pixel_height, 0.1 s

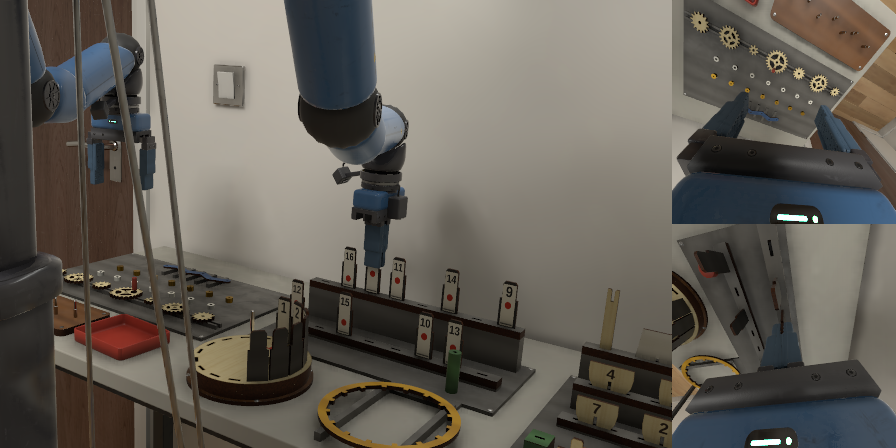R 84 323 1179, 0 100 0, 54 0 84, 3. L -379 231 1299, 0 100 0, -95 0 31, 94. Base. Camera 455, 1 22 98, 100 -6 0

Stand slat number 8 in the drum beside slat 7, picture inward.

R374251145500497500497 L121179224 B500500500
